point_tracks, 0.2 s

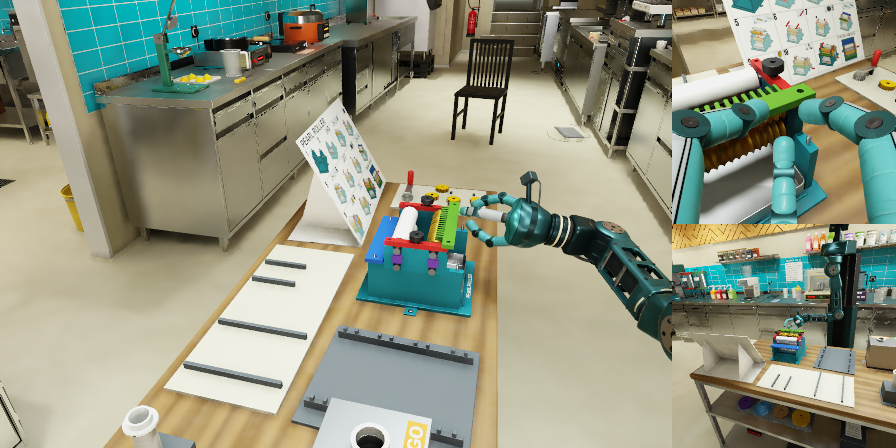R 280 -21 979, -66 -18 73, 70 18 69, 28, tips 0 -22 153, 19 11 152, -19 11 152. Base. Camera 603, -3 -88 -47
0: (527.6, 223.7, 0.892)
1: (465.6, 210.6, 0.963)
2: (477.5, 215.1, 0.996)
3: (0.000, -0.022, 0.153)
4: (0.019, 0.011, 0.152)
5: (-0.019, 0.011, 0.152)
base: (0.000, 0.000, 0.000)

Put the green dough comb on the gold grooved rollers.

0: (525.6, 223.8, 0.890)
1: (462.6, 211.4, 0.958)
2: (474.2, 215.7, 0.992)
3: (0.000, -0.022, 0.152)
4: (0.019, 0.010, 0.152)
5: (-0.019, 0.012, 0.152)
